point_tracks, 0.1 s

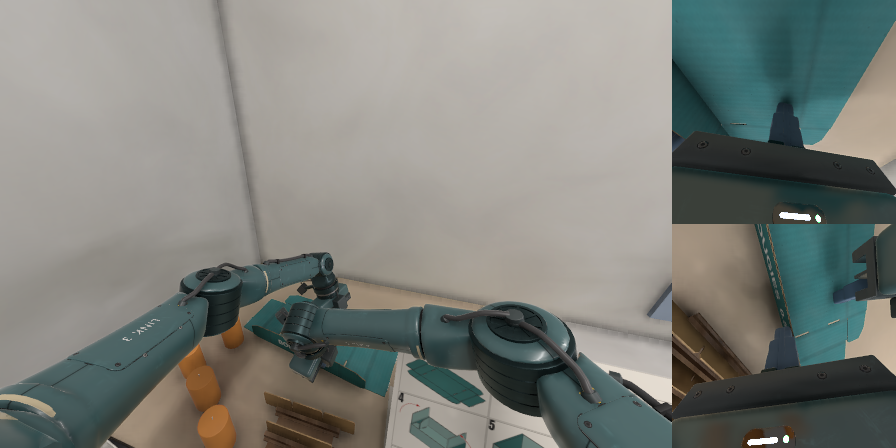R -33 318 570, 11 70 71, 44 -68 59, 0. L 12 299 694, 27 93 25, 63 -37 69, 0. Base. Head 16 27. Camera 1447, 0 -89 -45
0: (311.6, 341.7, 0.485)
1: (318.8, 364.3, 0.564)
2: (322.9, 355.7, 0.576)
10: (327.4, 292.3, 0.665)
11: (341.3, 326.5, 0.701)
12: (336.9, 331.2, 0.688)
base: (0.000, 0.000, 0.000)
head: (0.284, 0.472)

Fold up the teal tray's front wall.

0: (319.0, 336.3, 0.511)
1: (324.7, 358.4, 0.590)
2: (328.5, 350.2, 0.602)
10: (326.9, 296.9, 0.668)
11: (340.3, 331.2, 0.704)
12: (335.9, 335.8, 0.690)
